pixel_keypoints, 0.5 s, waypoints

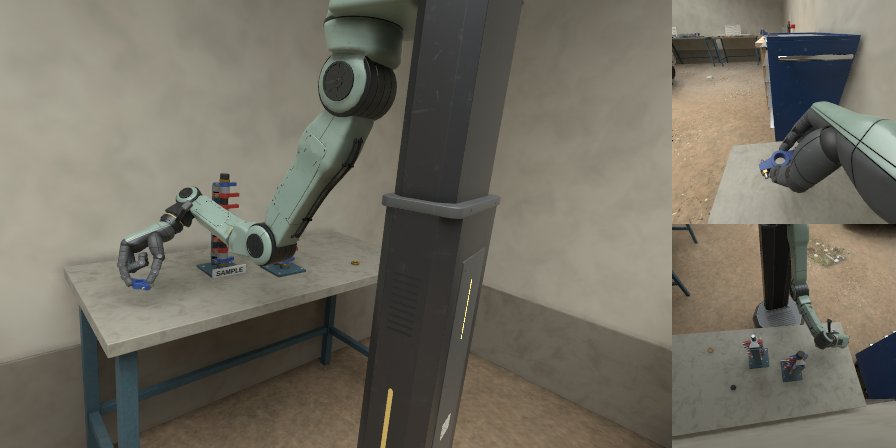R -497 140 950, 13 93 -35, -93 -1 -36, 14, tips 20 32 149, 21 76 150, 9 54 76, -14 52 68. Base. Camera 1205, 9 -97 -21

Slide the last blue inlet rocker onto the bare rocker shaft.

R369456556356514542349512559t502518495i503482494m500500500r500499500 B500500500
